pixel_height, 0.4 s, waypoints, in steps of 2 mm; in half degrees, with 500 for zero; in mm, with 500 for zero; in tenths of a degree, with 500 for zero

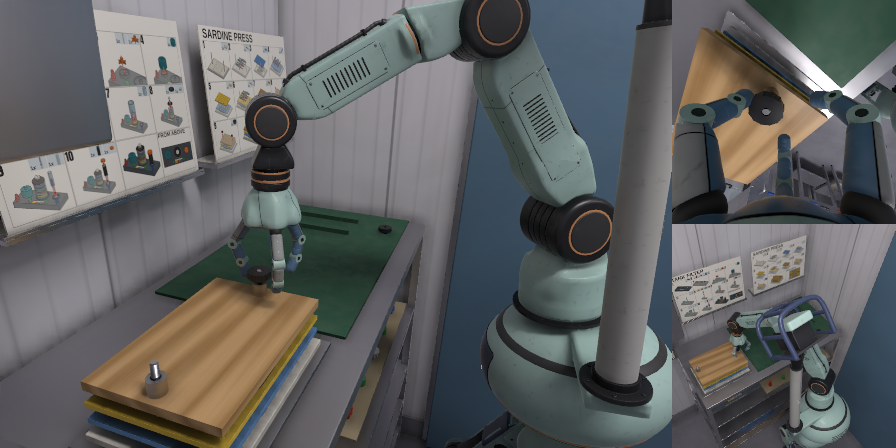R -95 334 636, -1 100 0, 98 1 -21, 70, tips 0 -46 147, 36 20 147, -36 21 147. Base. Camera 1381, 1 36 93, 100 -4 0

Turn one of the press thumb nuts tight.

R280268523500500500484t500509499i500500500m500500500 B500500500
